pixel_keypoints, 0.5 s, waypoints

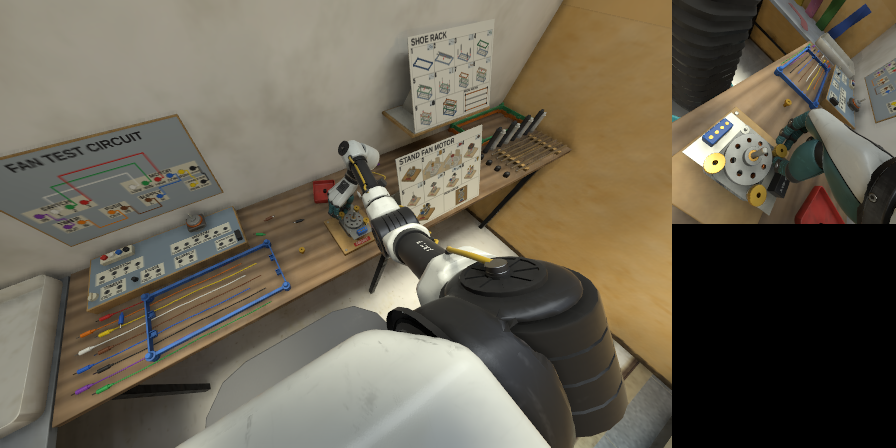R 21 -38 833, 1 58 82, -79 50 -35, 18, tips 15 30 124, 24 64 125, 6 62 125, -10 40 66, -21 39 59. Base. Head -29 55. Camera 1553, 0 -57 -82

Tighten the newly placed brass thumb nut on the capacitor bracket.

R505451499508485488503483509t505539481i497480492m499481490r500500495l500500497 B500500500
